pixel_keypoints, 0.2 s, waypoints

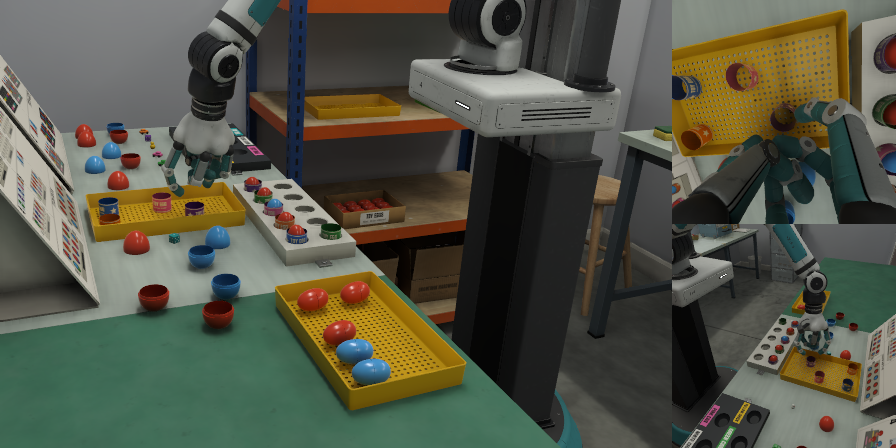R -253 -67 1301, -22 83 52, 73 49 -48, 20, tips 0 29 98, 31 -10 146, 5 -12 114, -6 -11 115, -31 -10 147. Camera 527, 5 -92 -39

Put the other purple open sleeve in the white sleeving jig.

R370360501354437502369455500t500499502i500500500m487499487r513498488l499500500
